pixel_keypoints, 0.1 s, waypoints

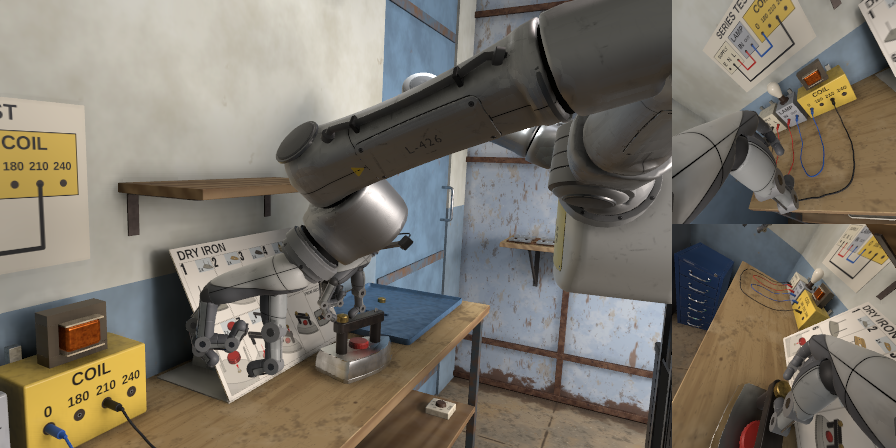R 13 194 1040, -2 99 13, -84 5 -54, 17, tips 16 27 122, 18 74 124, 7 47 80, -11 43 71. L -116 161 564, -19 98 9, 98 20 -9, 19, tips 16 -26 122, 17 -75 123, 6 -47 80, -11 -43 71. Base. Camera 448, 3 -99 -13

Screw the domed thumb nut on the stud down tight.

R507554500512637498499640502t501505500i500495500m500500499r500500500 L414558500414720500377708501t499500500i499500500m500500500r500499499 B500500500
